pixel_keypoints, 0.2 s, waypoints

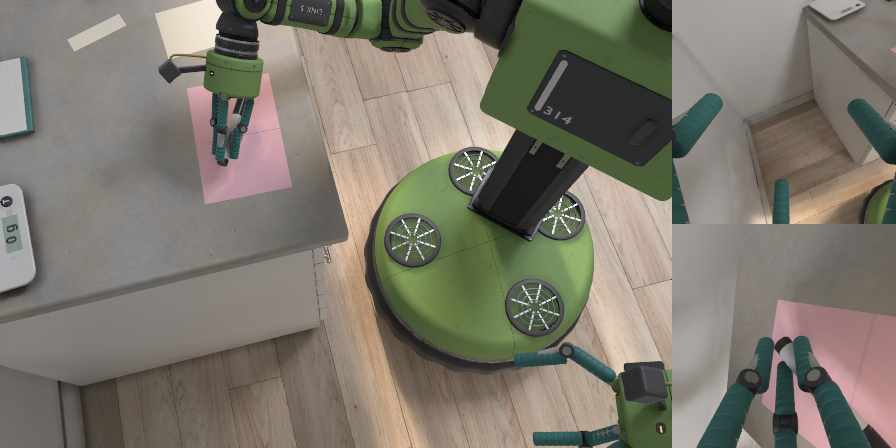R -173 -114 970, -18 91 36, -76 -37 53, 20. L 183 192 613, -91 15 38, -11 -99 12, 102. Camera 1680, 0 -34 -94

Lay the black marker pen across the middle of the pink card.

R397273502392392507383386497 L820787500
